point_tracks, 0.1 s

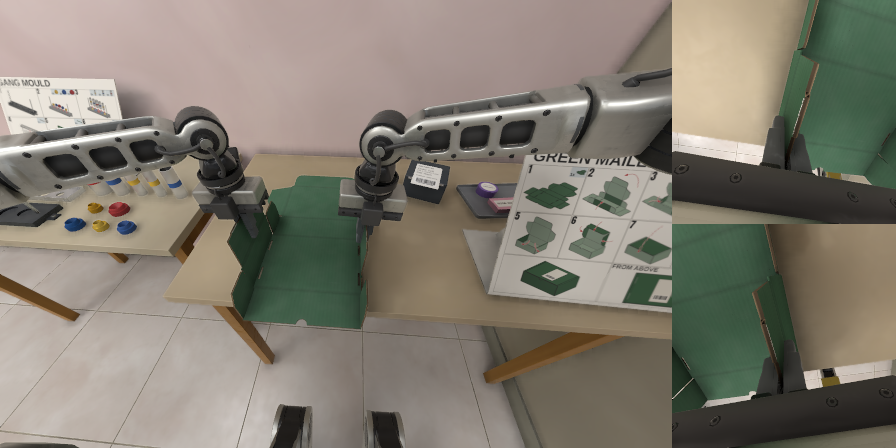R 55 25 463, -7 69 72, 100 10 0, 2. L -180 15 472, 6 70 71, 100 0 -9, 2. Base. Head 3 46. Camera 453, 0 -70 -72
0: (372.4, 188.4, 0.377)
1: (356.2, 234.7, 0.463)
2: (366.9, 235.7, 0.463)
10: (226.1, 183.2, 0.386)
11: (254.7, 230.2, 0.471)
12: (244.5, 230.1, 0.473)
base: (0.000, 0.000, 0.000)
head: (0.051, 0.799)

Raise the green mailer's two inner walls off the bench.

0: (391.5, 184.3, 0.368)
1: (358.5, 230.5, 0.453)
2: (388.8, 234.2, 0.456)
10: (219.0, 181.2, 0.384)
11: (257.9, 228.7, 0.467)
12: (232.3, 229.0, 0.473)
